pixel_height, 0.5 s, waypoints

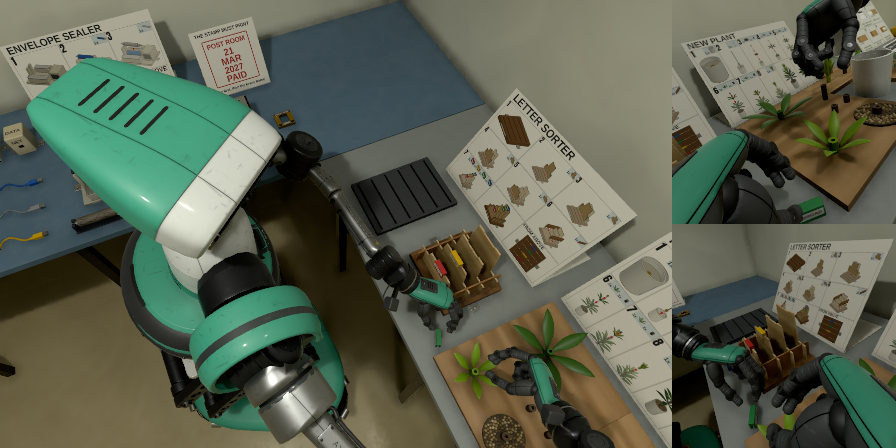R 306 897 165, -64 71 31, 44 0 90, 16, tips 16 32 124, 23 62 125, 6 63 125, -10 40 66, -21 39 59. L 232 998 280, 22 87 -43, -96 26 5, 25, tips 15 -27 124, 24 -67 125, 6 -67 126, -10 -41 66, -21 -39 59. Base. Camera 1058, -1 87 49, 100 2 0

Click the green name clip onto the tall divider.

R493366160500500500501t500500500r500500499l500500500 L438335019499503500499t500500500m500500500r500500500l500500500 B500500500
